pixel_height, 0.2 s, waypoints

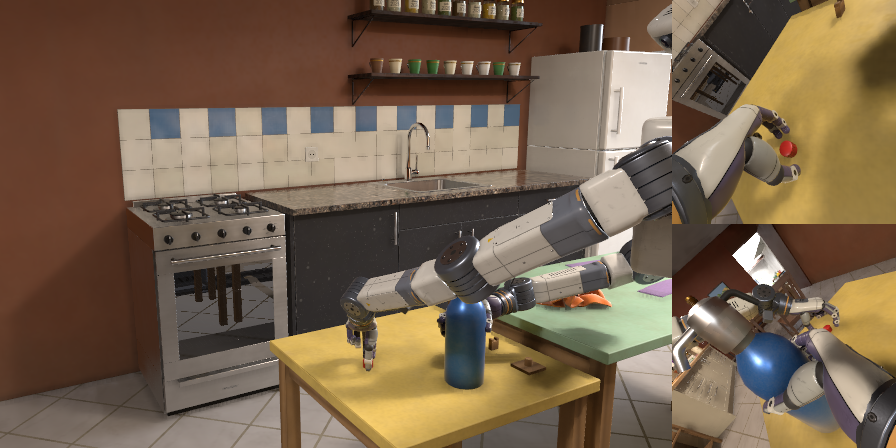R 293 501 1301, -35 21 -91, -93 0 36, 88, tips 15 -3 125, 21 104 125, 4 96 126, -12 96 122, -28 95 107. L 75 619 1382, 1 100 0, -8 0 -100, 51, tips 15 -13 125, 24 -79 126, 6 -79 126, -10 -40 66, -21 -39 60. Base. Camera 641, 0 20 98, 100 1 0

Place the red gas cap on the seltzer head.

R464324139500500500485t500532501i500490502m500490500r500495500l500501499 L368360017500500500495t500498500i500502500m500501500r500500500l500500500 B500500500
